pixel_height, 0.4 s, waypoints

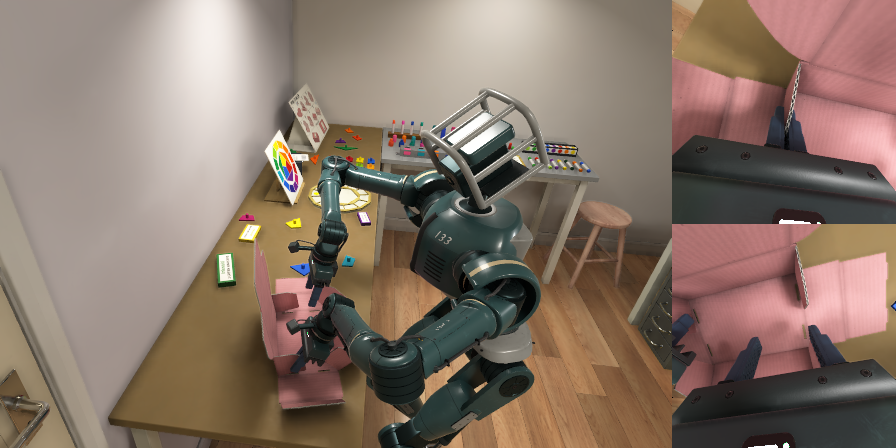R -32 812 941, -24 97 -4, -16 1 99, 66. L -60 880 743, -48 88 -7, -15 0 99, 3. Base. Camera 916, 2 52 85, 100 -5 0

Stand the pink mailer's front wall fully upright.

R315290083495500532478 L295367028501500498502 B500500500
